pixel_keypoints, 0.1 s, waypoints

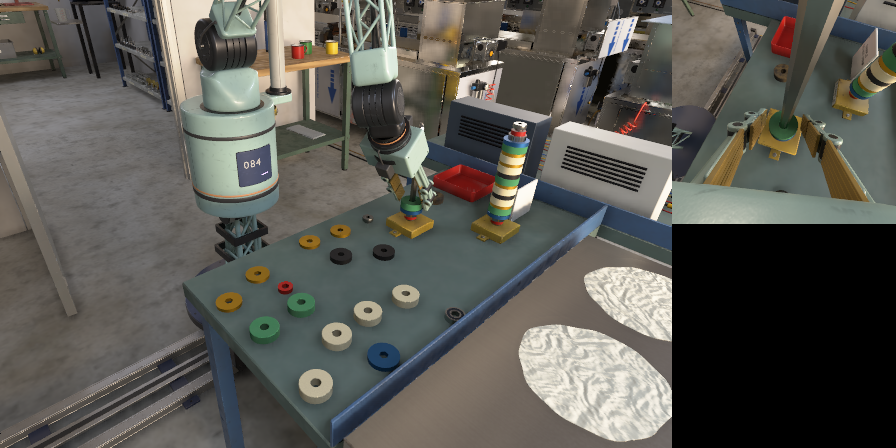R 195 -71 1116, 33 47 82, 79 34 -52, 69. Camera 609, 2 -85 -52

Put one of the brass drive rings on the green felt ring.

R554416468550449472581465471
